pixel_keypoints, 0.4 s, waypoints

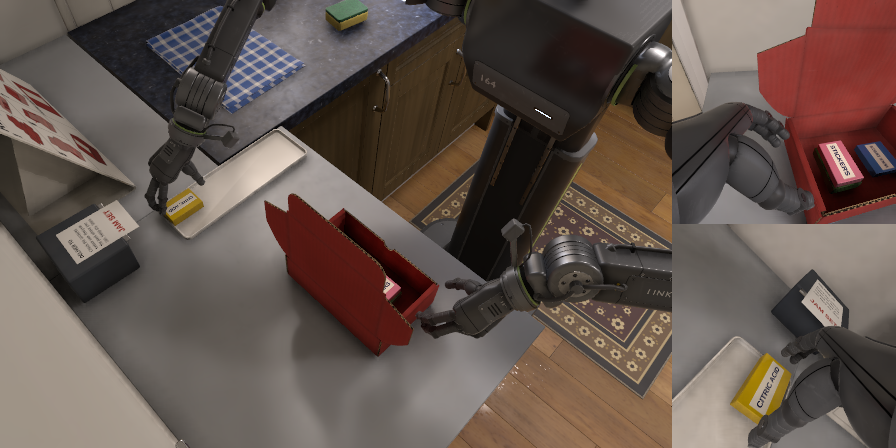R -289 -55 1004, -2 57 82, -71 57 -42, 80, tips 12 -7 104, 20 86 105, 6 86 105, -8 34 55, -18 33 50. L 156 119 824, -48 3 87, 64 -68 37, 58, tips 12 -4 105, 20 -75 105, 5 -74 105, -8 -34 55, -18 -33 50. Base. Camera 841, 2 -57 -82

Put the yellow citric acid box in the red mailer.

R330405516359453508328483521t500512500i500488500m500488500r500500500l501501499 L658628500614587500586642500t500500500i500500500m500500500r500500500l500500500
